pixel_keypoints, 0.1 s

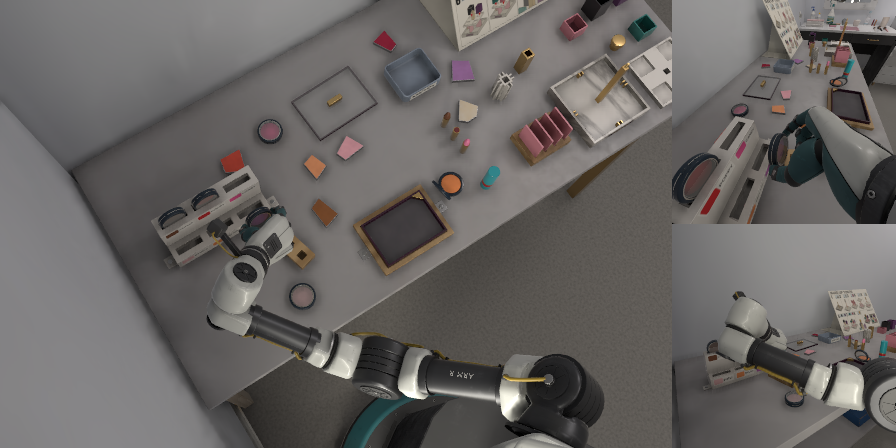R -150 -9 1447, -33 -26 91, 85 -50 17, 32, tips 14 14 124, 16 79 125, 6 45 62, -10 43 56, -22 42 50. Base. Camera 1485, 3 -28 -96

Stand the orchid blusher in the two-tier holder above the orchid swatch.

R433505509410488509426474507t502517498i501485498m500500500r500500500l500500500
